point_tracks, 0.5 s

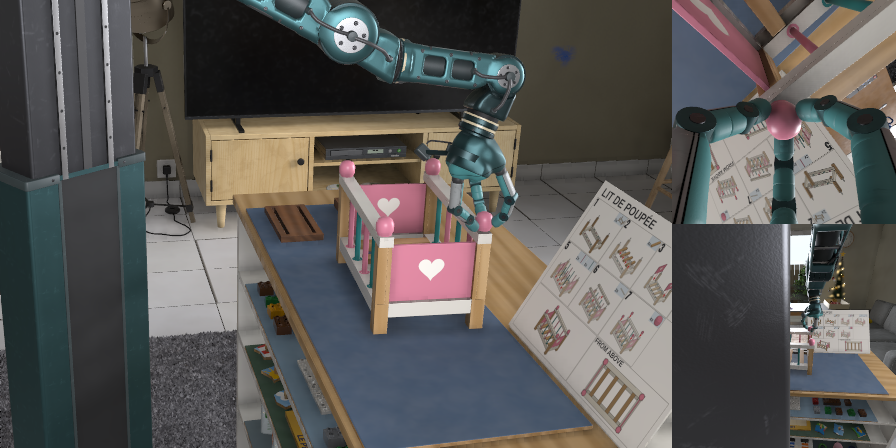R 246 -10 1662, 19 85 49, 82 -41 40, 25, tips 0 -21 152, 17 10 151, -18 10 151. Base. Camera 795, 4 -93 -36
0: (473.6, 153.2, 1.603)
1: (472.3, 222.5, 1.653)
2: (492.8, 211.4, 1.671)
3: (0.000, -0.021, 0.152)
4: (0.017, 0.010, 0.151)
5: (-0.018, 0.010, 0.151)
base: (0.000, 0.000, 0.000)

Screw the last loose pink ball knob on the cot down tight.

0: (471.0, 146.4, 1.637)
1: (474.5, 217.0, 1.671)
2: (490.7, 216.4, 1.653)
3: (0.000, -0.012, 0.148)
4: (0.007, 0.004, 0.146)
5: (-0.007, 0.004, 0.146)
